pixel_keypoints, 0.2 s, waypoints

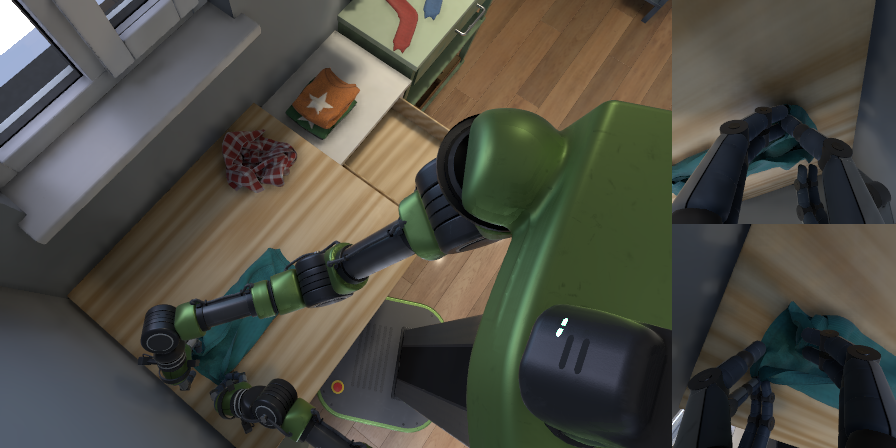R -358 344 1034, -3 29 96, -2 -96 29, 40, tips 0 -29 146, 12 27 146, -12 28 147. L -274 402 1048, -38 3 93, -88 30 -37, 0, tips 0 5 146, 12 -5 148, -12 -6 147. Base. Camera 1918, 3 -28 -96

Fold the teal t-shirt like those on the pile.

R338695476351725473358667484t500486500i500516500m500515500 L399761500387738499398731501t500473482i500524486m500523488 B500500500
